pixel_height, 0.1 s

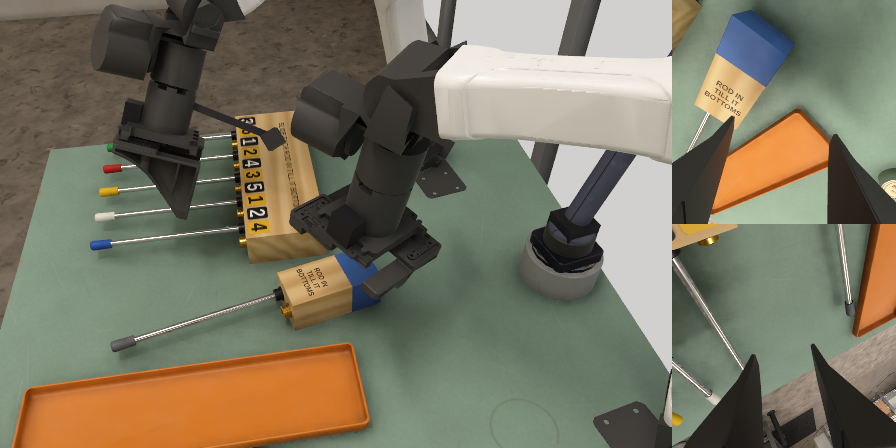R -196 525 602, -29 86 -42, 18 -38 -91, 42. L 44 514 495, -21 98 3, 69 17 -70, 75. Camera 638, 0 68 73, 100 0 0

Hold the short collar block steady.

R161224101500504498500 L368246120489513503500
